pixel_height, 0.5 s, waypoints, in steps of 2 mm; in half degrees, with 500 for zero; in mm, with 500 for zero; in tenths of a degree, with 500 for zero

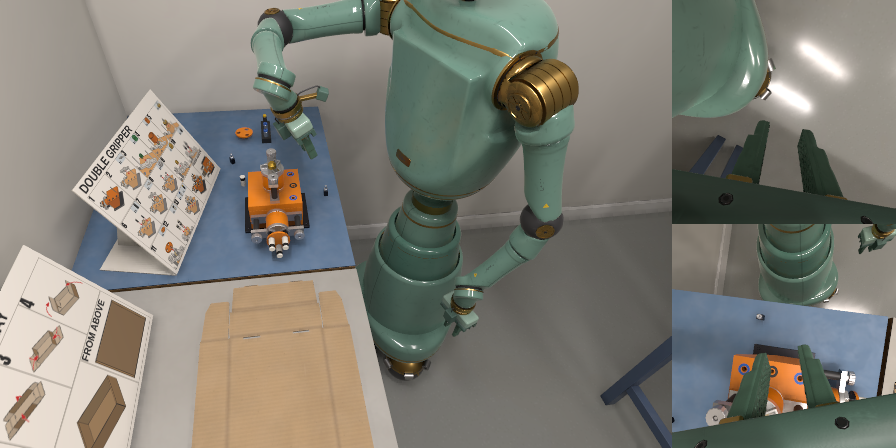R -47 612 857, 32 93 18, 49 0 -87, 28. L 404 1155 689, 0 100 0, 47 0 -88, 30. Base. Camera 1638, 2 71 70, 100 -3 0

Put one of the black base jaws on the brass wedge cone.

R307148513 L451327241 B478560454
